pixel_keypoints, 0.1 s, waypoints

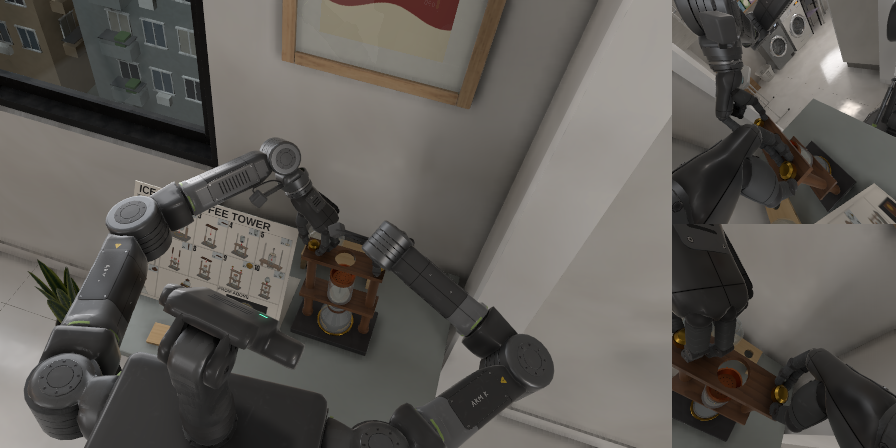R 96 86 1238, -9 64 76, 34 -70 63, 24, tips 15 26 125, 25 64 125, 7 65 125, -10 42 56, -22 41 51. L -48 44 1255, -9 64 76, -85 -45 28, 23, tips 14 -26 125, 25 -64 126, 6 -65 125, -10 -41 57, -22 -41 52. Base. Camera 2037, 9 -64 -76

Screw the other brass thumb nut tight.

R550506500544573498541544502t500498500i500502500m500503500r500501499l501499501 L481475501466525496489531505t500503500i500496500m500498500r501500499l500500500 B500500500
